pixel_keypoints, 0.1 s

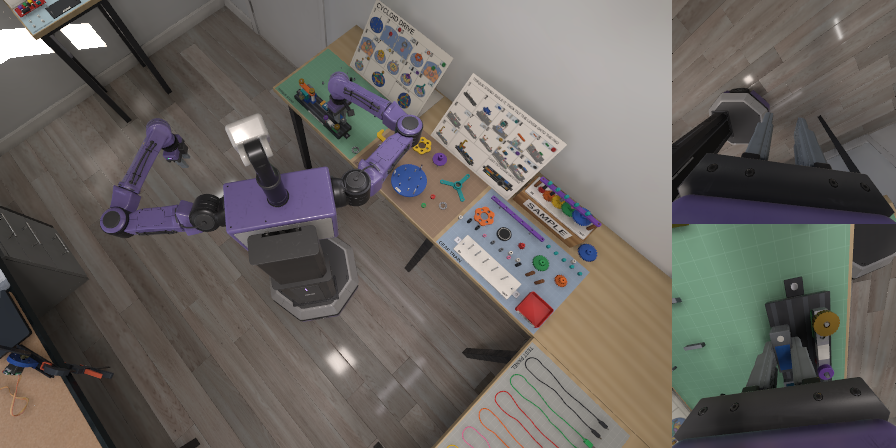R 18 -467 1555, 4 31 95, -74 65 -18, 23. L -608 -254 1437, 3 31 95, 2 -95 31, 31. Base. Camera 1374, -4 -31 -95

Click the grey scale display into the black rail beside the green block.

R502315507506338505500345507 L335381500350394502348415499
